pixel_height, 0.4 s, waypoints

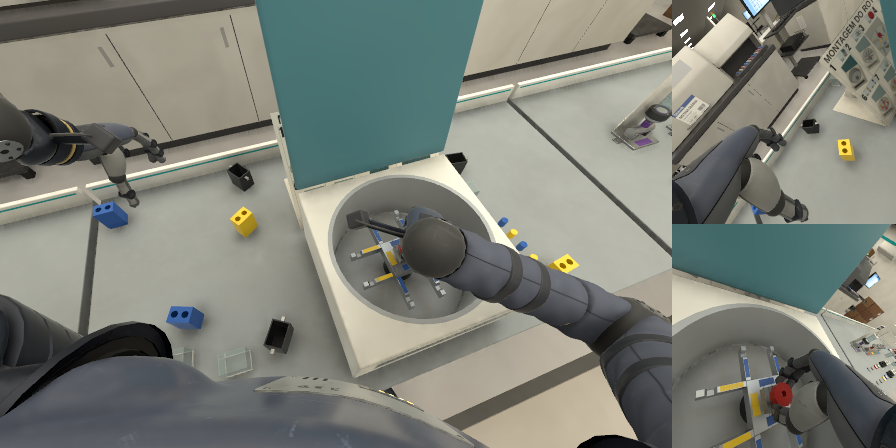R 141 503 262, -1 100 1, 38 0 93, 25, tips 13 27 124, 25 66 125, 6 67 125, -10 43 56, -22 41 51. L -343 391 341, -1 100 0, -6 0 -100, 86, tips 15 4 125, 24 -97 125, 6 -97 126, -10 -40 66, -22 -39 60. Base. Camera 668, 0 85 53, 100 0 0

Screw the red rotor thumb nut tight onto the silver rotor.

R406244164500529499485t505519495i498492498m501491496r500500500l501499501 L144176278500500500499t500501500m500500500l500500500 B500500500
